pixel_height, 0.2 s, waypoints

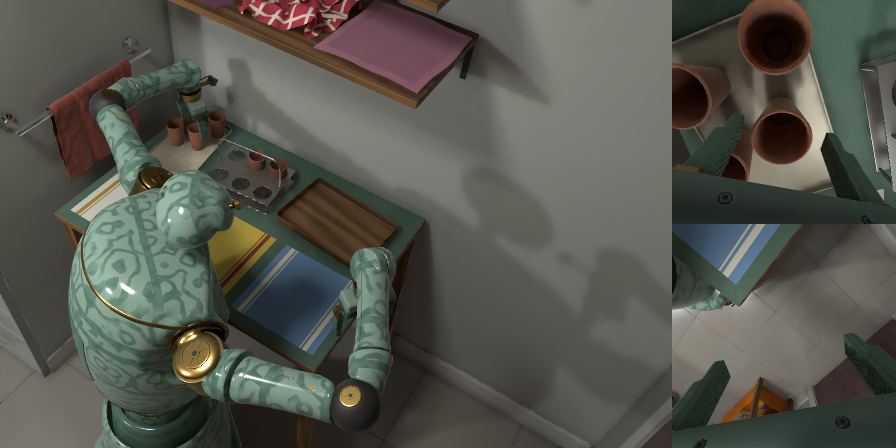R 157 1239 800, 0 100 1, 92 0 38, 110. L -332 1364 1584, 6 100 4, 54 0 -84, 75. Base. Camera 1455, 6 75 66, 100 -8 0

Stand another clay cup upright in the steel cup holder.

R361321216500501500500 L197130070500499500488 B500500500
